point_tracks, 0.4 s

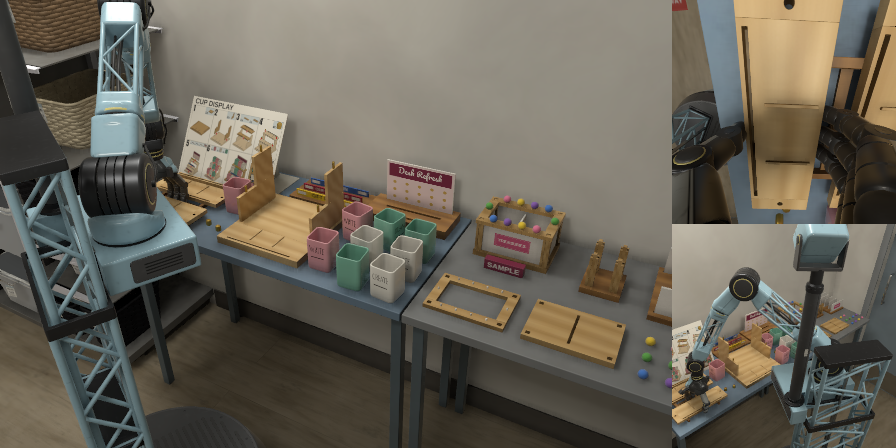R -572 -63 2038, 3 85 52, 53 -46 72, 89, tips 0 -59 176, 30 53 178, 0 53 178, -30 54 178. Base. Camera 1020, -3 -85 -52
0: (156.9, 171.7, 1.976)
1: (151.4, 211.2, 1.999)
2: (175.1, 197.0, 2.077)
3: (0.000, -0.059, 0.176)
4: (0.030, 0.053, 0.178)
5: (0.000, 0.053, 0.178)
6: (-0.030, 0.054, 0.178)
base: (0.000, 0.000, 0.000)

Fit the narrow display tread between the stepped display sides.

0: (161.0, 161.0, 1.917)
1: (157.0, 200.9, 1.946)
2: (177.9, 188.6, 2.013)
3: (0.000, -0.030, 0.173)
4: (0.030, 0.036, 0.177)
5: (0.000, 0.037, 0.177)
6: (-0.030, 0.037, 0.177)
